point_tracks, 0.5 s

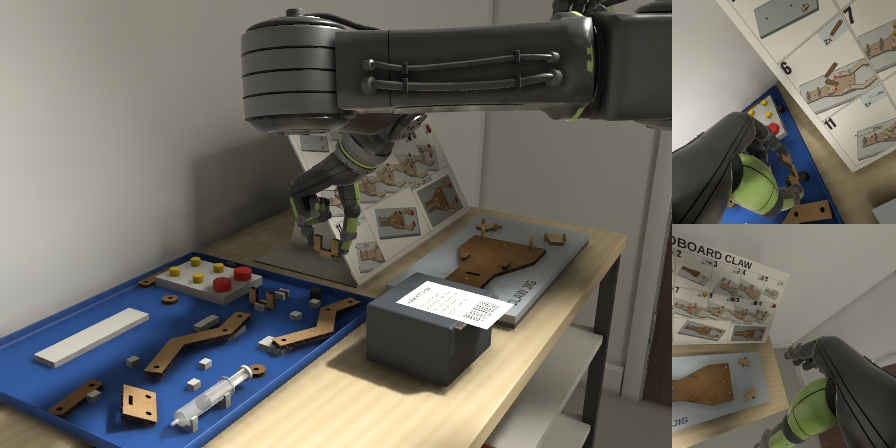R 328 -255 999, 0 94 33, -29 -32 90, 96, tips 15 -12 123, 21 106 124, 4 106 125, -13 107 122, -28 104 102. L -13 23 1023, 1 94 33, 85 17 -50, 22, tips 15 -21 124, 15 -71 125, 7 -46 62, -10 -43 56, -22 -42 51. Base. Camera 450, 0 -94 -33
0: (591.0, -63.8, 0.959)
1: (607.5, 36.2, 0.947)
2: (556.4, 28.7, 1.052)
3: (0.015, -0.012, 0.123)
4: (0.021, 0.106, 0.124)
5: (0.004, 0.106, 0.125)
6: (-0.013, 0.107, 0.122)
7: (-0.028, 0.104, 0.102)
10: (324.7, 154.2, 0.983)
11: (338.8, 242.3, 1.012)
12: (312.8, 236.7, 1.033)
13: (0.015, -0.021, 0.124)
14: (0.015, -0.071, 0.125)
15: (0.007, -0.046, 0.062)
16: (-0.010, -0.043, 0.056)
17: (-0.022, -0.042, 0.051)
base: (0.000, 0.000, 0.000)

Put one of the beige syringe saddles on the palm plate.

0: (590.8, -63.5, 0.960)
1: (607.3, 36.5, 0.947)
2: (556.2, 28.9, 1.052)
10: (422.1, 155.2, 1.002)
11: (412.2, 243.9, 1.017)
12: (394.8, 238.5, 1.030)
13: (0.016, -0.032, 0.122)
14: (0.016, -0.060, 0.124)
